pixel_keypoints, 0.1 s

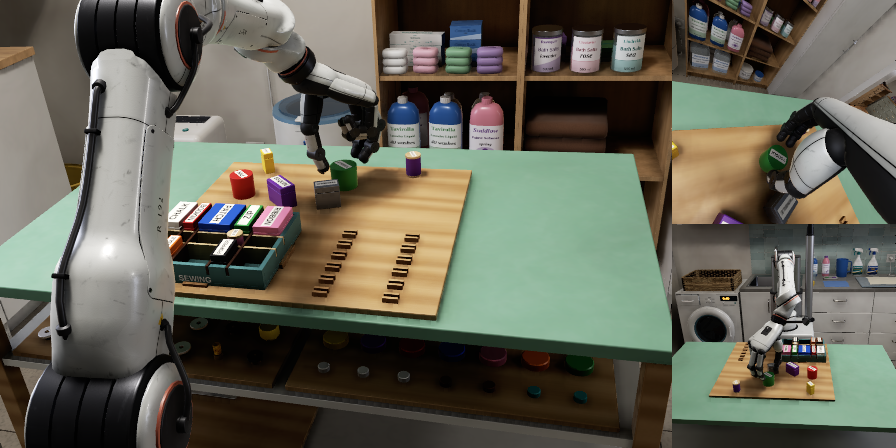R 10 -122 1257, 9 88 47, 83 -32 45, 57, tips 22 27 176, 34 105 178, 8 105 178, -14 57 93, -30 55 85. Base. Camera 559, -8 -88 -47

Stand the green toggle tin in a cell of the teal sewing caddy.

R500313506489417507521400505t500503500i500495500m500494500r500499499l500500500 B500500500
